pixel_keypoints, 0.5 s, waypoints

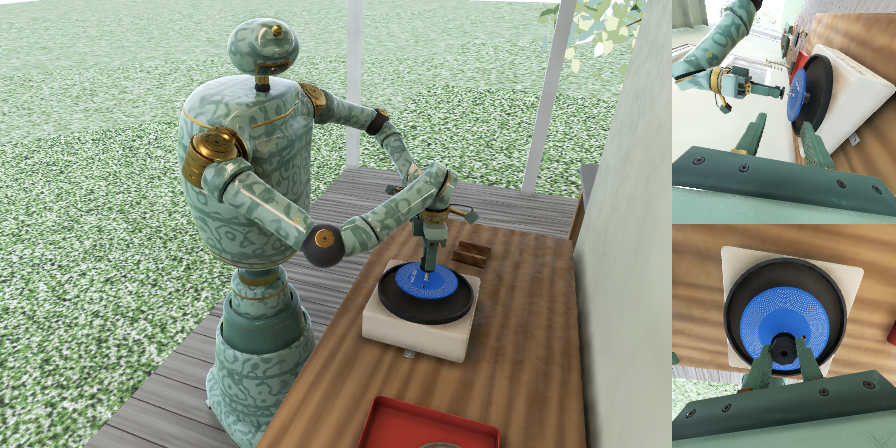R 224 88 1155, 1 86 51, -1 51 -86, 32. L 235 -5 1324, -8 59 -80, 1 80 60, 48. Base. Camera 837, 0 -87 -50

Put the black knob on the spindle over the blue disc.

R596492502590552490592559514 L580460500582510500584481500 B500500500
